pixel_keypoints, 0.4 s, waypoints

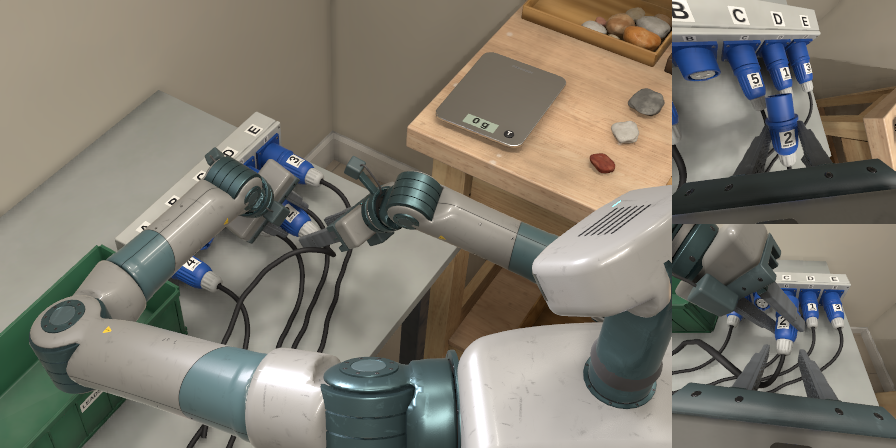R -27 14 1673, -55 19 81, 65 -52 56, 53. L -79 -12 1711, 29 17 94, 60 -80 -4, 48. Camera 2072, -1 -68 -74

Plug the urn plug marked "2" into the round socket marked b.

R540473477483513478511479479 L412477503444489504424530499
